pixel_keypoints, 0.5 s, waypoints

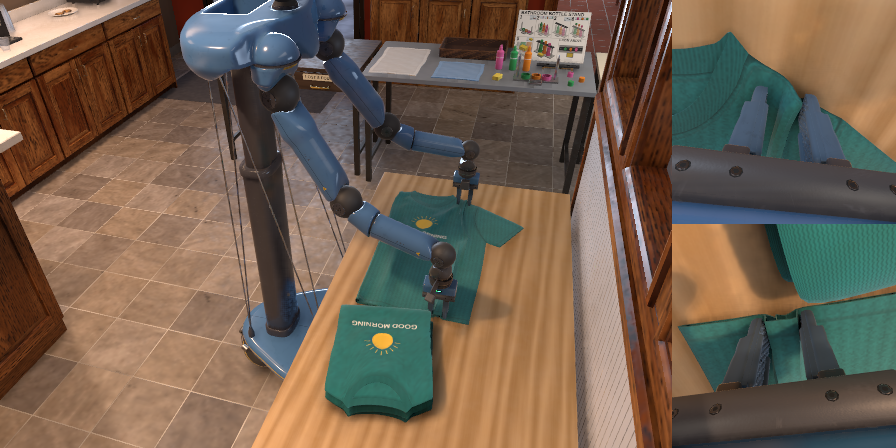R 312 268 1693, 5 81 58, -95 -14 27, 31. L 504 -91 2179, 4 81 58, 95 14 -27, 31. Base. Camera 2034, -4 -81 -58

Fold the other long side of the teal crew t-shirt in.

R601585502605631503591628501 L627426501630465502619464501 B500500500
